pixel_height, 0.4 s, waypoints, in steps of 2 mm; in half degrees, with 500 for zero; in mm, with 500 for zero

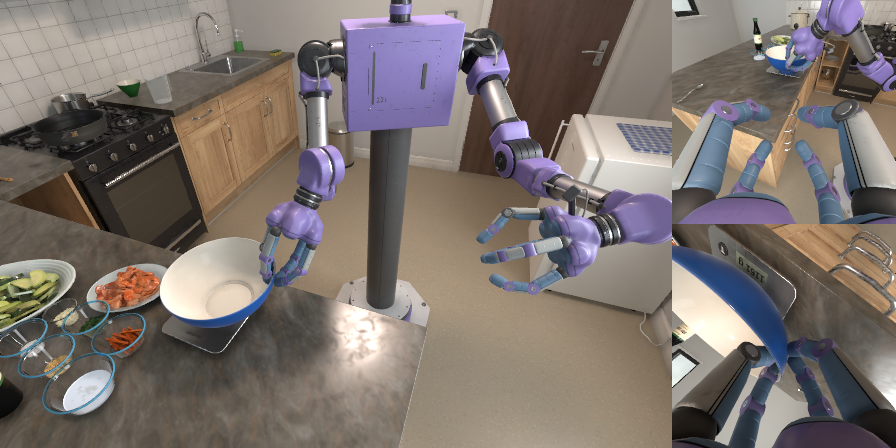R -162 571 549, -44 78 -44, 77 7 -63, 5, tips 0 -9 178, 15 1 178, 6 16 176, -11 0 178. L 293 487 506, -94 34 2, -22 -67 71, 61, tips 0 40 179, 40 1 178, 0 -40 179, -40 0 178. Camera 1579, -2 61 79, 100 4 0

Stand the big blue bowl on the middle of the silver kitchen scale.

R272276505500501500495t501522485i468498477m489473482r532501476 L491257546i500500500m499500500r500500500
